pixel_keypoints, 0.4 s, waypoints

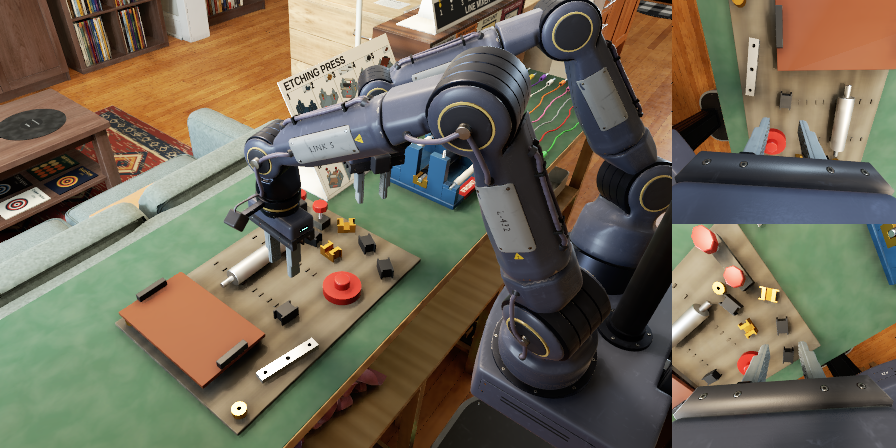R 71 -60 1053, 0 77 63, 95 -20 25, 40. L -89 65 898, 0 77 63, -70 -46 55, 39. Base. Camera 773, 1 -77 -64

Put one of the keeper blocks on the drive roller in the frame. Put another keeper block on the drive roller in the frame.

R534431550517505547544497546 L445529562439589556459616559 B500500500
